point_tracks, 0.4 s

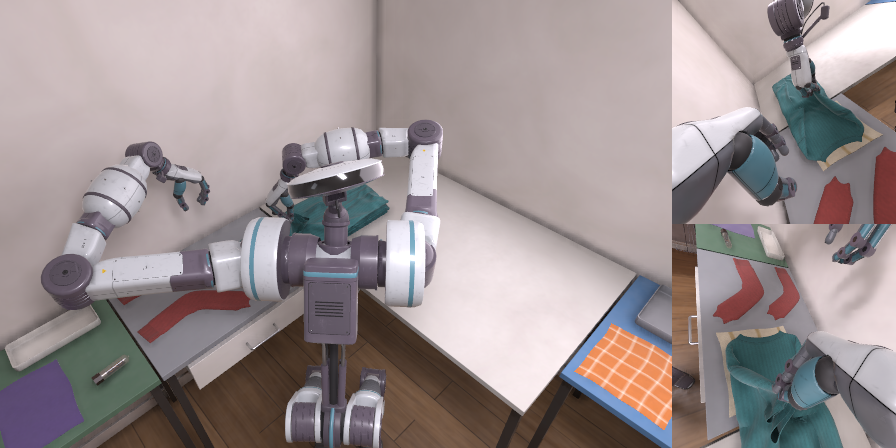R -175 -24 1710, 35 71 62, -94 23 26, 0, tips 20 54 153, 34 58 154, 6 65 154. L -498 -74 1604, -2 79 62, -74 40 -54, 40, tips 21 -28 153, 30 -88 154, 6 -88 154. Base. Camera 1292, -5 -75 -66
0: (274.1, 192.6, 1.636)
1: (290.4, 216.0, 1.707)
2: (285.5, 217.3, 1.712)
3: (0.020, 0.054, 0.153)
4: (0.034, 0.058, 0.154)
5: (0.006, 0.065, 0.154)
10: (186.6, 172.6, 1.530)
11: (184.7, 205.2, 1.588)
12: (200.3, 198.7, 1.620)
13: (0.021, -0.028, 0.153)
14: (0.030, -0.088, 0.154)
15: (0.006, -0.088, 0.154)
base: (0.000, 0.000, 0.000)

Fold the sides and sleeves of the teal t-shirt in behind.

0: (269.8, 195.8, 1.683)
1: (287.9, 216.7, 1.756)
2: (283.3, 218.5, 1.760)
3: (0.024, 0.079, 0.142)
4: (0.029, 0.044, 0.147)
5: (0.006, 0.057, 0.151)
10: (186.5, 172.6, 1.530)
11: (184.7, 205.2, 1.588)
12: (200.3, 198.7, 1.620)
13: (0.021, -0.027, 0.153)
15: (0.006, -0.089, 0.154)
